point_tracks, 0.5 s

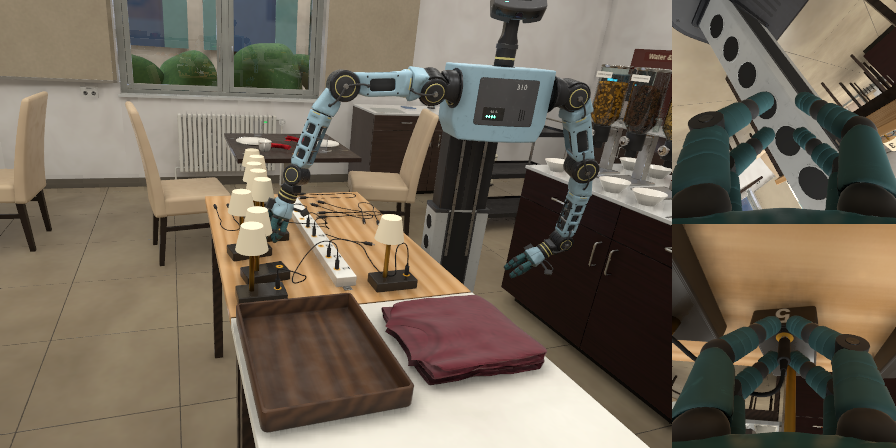R -215 39 1561, -42 87 26, 34 42 -84, 4, tips 18 -10 131, 19 10 131, -19 11 131, -19 -11 131. L 685 183 1889, -81 55 20, -39 -26 -88, 17, tips 19 17 131, 19 -17 131, -19 -16 131, -19 17 131. Base. Camera 1465, 7 -93 -36
0: (283.3, 202.5, 1.531)
1: (267.8, 233.4, 1.571)
2: (269.5, 236.6, 1.552)
3: (0.018, -0.010, 0.131)
4: (0.019, 0.010, 0.131)
5: (-0.019, 0.011, 0.131)
6: (-0.019, -0.011, 0.131)
10: (536.9, 253.4, 1.866)
11: (509.1, 268.8, 1.873)
12: (509.8, 270.5, 1.906)
13: (0.019, 0.017, 0.131)
14: (0.019, -0.017, 0.131)
15: (-0.019, -0.016, 0.131)
16: (-0.019, 0.017, 0.131)
base: (0.000, 0.000, 0.000)

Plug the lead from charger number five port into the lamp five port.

0: (282.7, 204.8, 1.533)
1: (267.5, 235.7, 1.574)
2: (269.1, 238.9, 1.554)
4: (0.019, 0.010, 0.132)
5: (-0.019, -0.013, 0.118)
6: (-0.019, 0.014, 0.118)
13: (0.019, 0.016, 0.131)
15: (-0.019, -0.017, 0.131)
